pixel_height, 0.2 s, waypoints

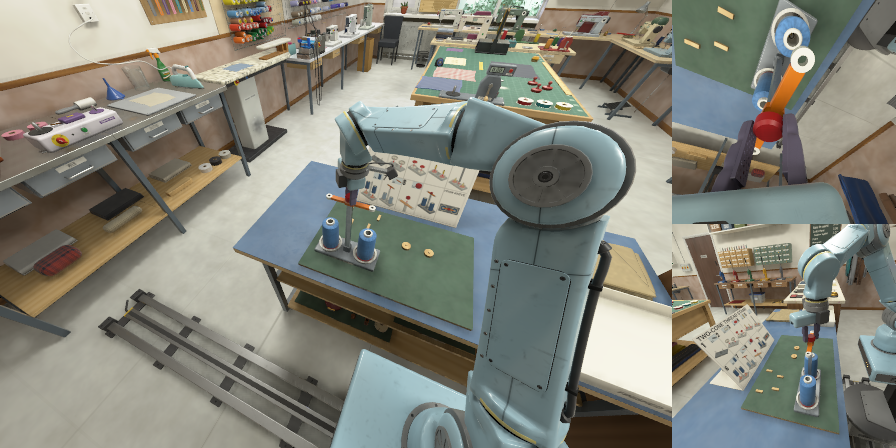R 44 402 454, 0 100 0, 26 0 -97, 29. Base. Head 23 48. Camera 676, 0 74 67, 100 0 0

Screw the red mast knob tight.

R349199274499551500471 B500500500
